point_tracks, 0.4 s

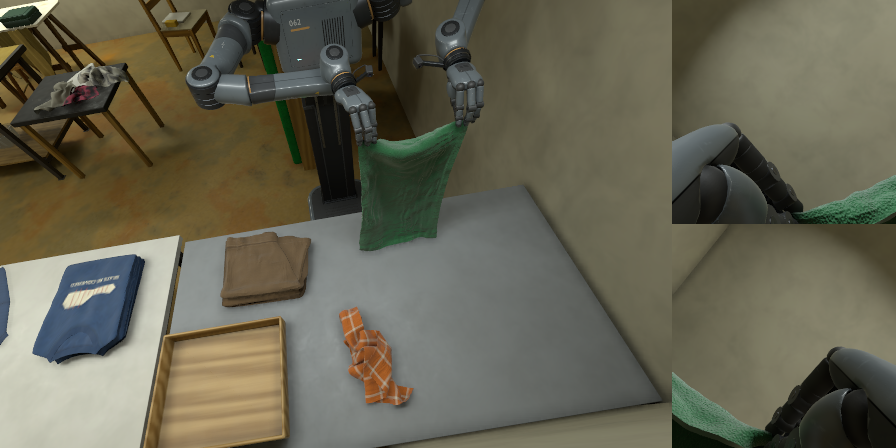R 86 -217 774, 27 89 38, 23 33 -92, 1, tips 18 36 125, 24 53 126, 6 55 126, -13 48 121. L 311 -259 763, 16 92 36, -2 -36 93, 0, tips 14 -38 124, 24 -51 125, 6 -52 125, -13 -47 121. Base. Camera 999, -10 -56 -82
0: (357.6, 87.2, 0.728)
1: (367.4, 136.9, 0.783)
2: (370.2, 137.5, 0.764)
3: (0.018, 0.036, 0.125)
4: (0.024, 0.053, 0.126)
5: (0.006, 0.055, 0.126)
6: (-0.013, 0.048, 0.121)
10: (459.3, 65.9, 0.719)
11: (458.2, 118.9, 0.772)
12: (461.4, 119.2, 0.753)
13: (0.014, -0.038, 0.124)
14: (0.024, -0.051, 0.125)
15: (0.006, -0.052, 0.125)
16: (-0.013, -0.047, 0.121)
base: (0.000, 0.000, 0.000)

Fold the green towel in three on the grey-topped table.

0: (357.2, 81.1, 0.716)
1: (368.1, 132.0, 0.769)
2: (370.8, 132.3, 0.751)
3: (0.022, 0.077, 0.104)
4: (0.022, 0.028, 0.114)
5: (0.006, 0.043, 0.119)
10: (460.2, 58.7, 0.712)
11: (459.3, 112.8, 0.763)
12: (462.8, 112.9, 0.744)
13: (0.022, -0.076, 0.105)
14: (0.022, -0.028, 0.114)
15: (0.006, -0.040, 0.118)
